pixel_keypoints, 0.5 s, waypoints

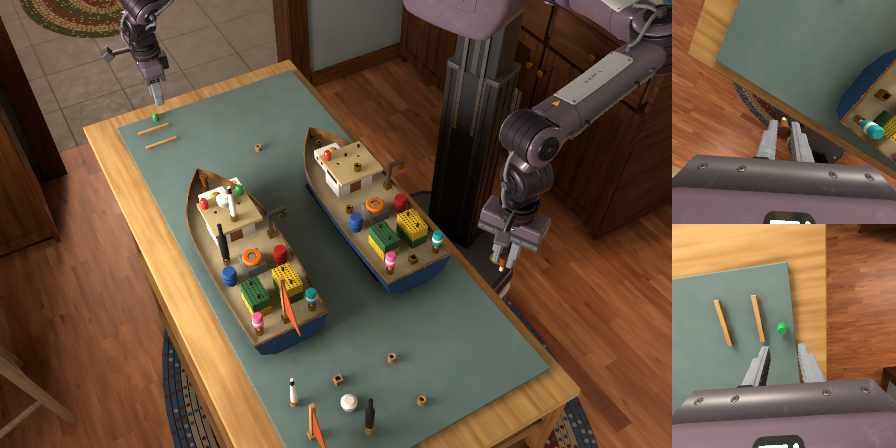R -452 -324 1706, 1 67 74, -45 -66 60, 37. L 312 62 1253, 1 67 75, -84 -40 37, 17. Base. Camera 1135, -1 -66 -75

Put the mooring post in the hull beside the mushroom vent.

R311247499 L678484500659544499674555501 B497474525
